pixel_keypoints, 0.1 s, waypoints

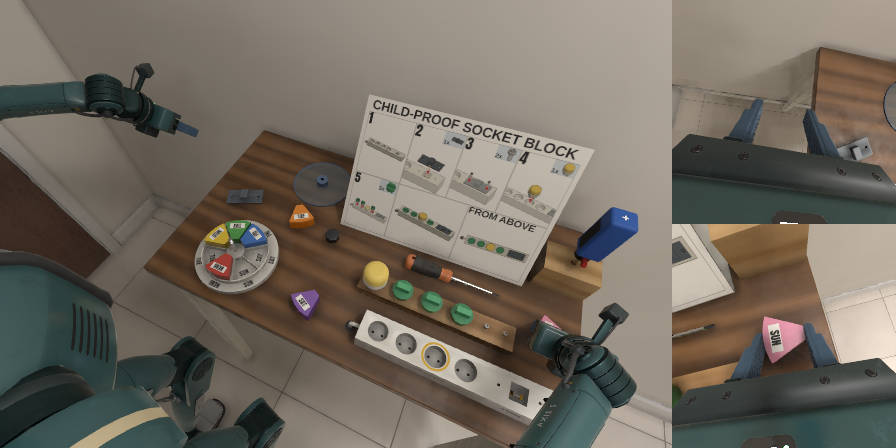R 410 209 657, 31 4 95, 88 37 -30, 50. L -381 -240 867, 30 4 95, 88 39 -29, 54. Base. Camera 692, -1 -57 -82

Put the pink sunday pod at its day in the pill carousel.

R735679464691638470728658477 L308332500 B500500500
